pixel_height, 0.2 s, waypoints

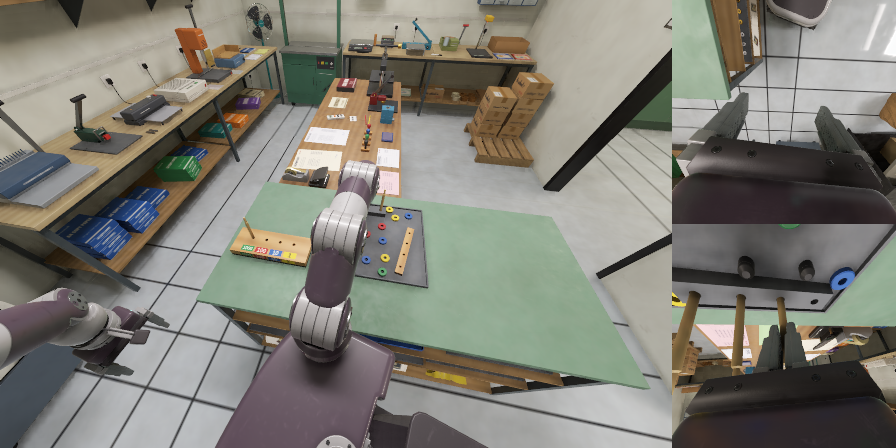R 95 701 739, -10 82 56, -99 0 -17, 10. L -453 590 119, 0 100 0, -32 0 -95, 94. Base. Head -65 50. Camera 803, 0 77 64, 100 0 0

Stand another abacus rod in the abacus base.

R356196106500500500490 L143344212 B500500500
